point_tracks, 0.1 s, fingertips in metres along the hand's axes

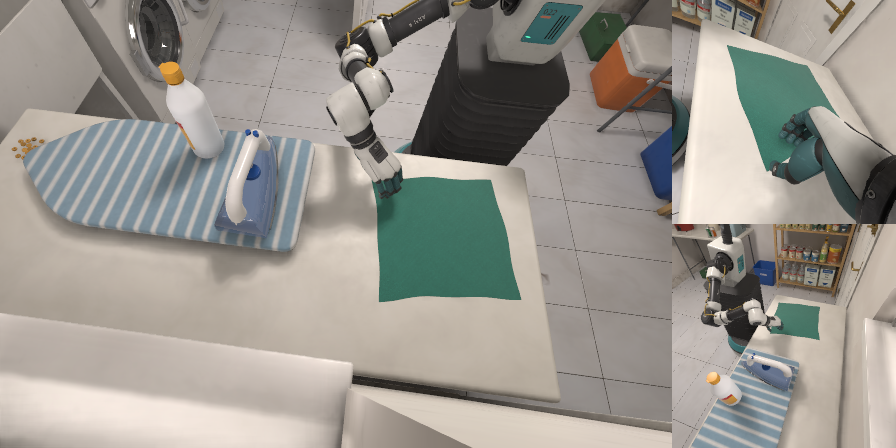R 119 -111 809, 6 39 92, 73 61 -31, 38, tips 15 20 125, 21 73 125, 4 73 125, -12 74 122, -28 76 109. Camera 709, 3 -44 -90
0: (385.9, 150.9, 0.699)
1: (373.2, 172.9, 0.818)
2: (390.8, 185.9, 0.799)
3 thumb: (0.015, 0.020, 0.125)
4 index: (0.021, 0.073, 0.125)
5 middle: (0.004, 0.073, 0.125)
6 ring: (-0.012, 0.074, 0.122)
7 little: (-0.028, 0.076, 0.109)

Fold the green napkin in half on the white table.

0: (385.9, 154.8, 0.712)
1: (373.2, 176.3, 0.831)
2: (390.7, 188.8, 0.813)
3 thumb: (0.015, 0.020, 0.124)
5 middle: (0.004, 0.072, 0.125)
